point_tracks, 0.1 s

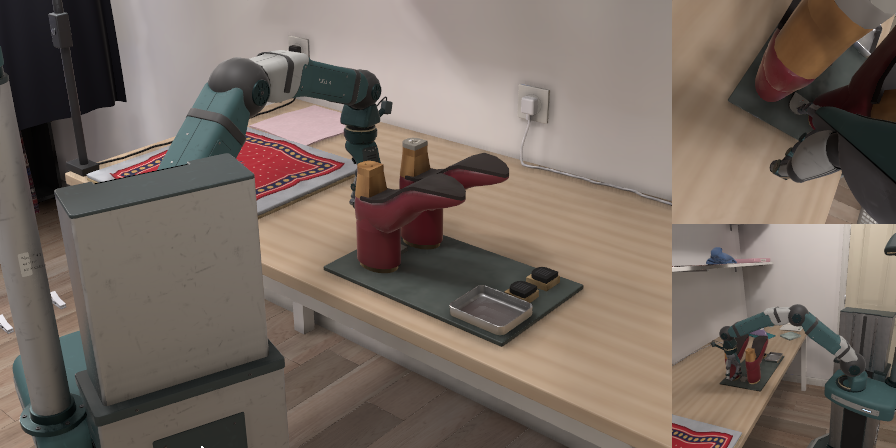R 44 -56 1882, -32 54 78, 43 81 -39, 41, tips 15 42 124, 27 143 97, 4 53 125. Base. Camera 852, -4 -90 -43
0: (377.2, 161.1, 1.788)
1: (349.8, 183.9, 1.894)
2: (363.0, 207.8, 1.870)
3: (0.015, 0.042, 0.124)
4: (0.027, 0.143, 0.097)
5: (0.004, 0.053, 0.125)
base: (0.000, 0.000, 0.000)

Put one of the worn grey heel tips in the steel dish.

0: (379.2, 163.6, 1.787)
1: (352.1, 186.3, 1.893)
2: (365.0, 210.1, 1.869)
5: (0.004, 0.054, 0.125)
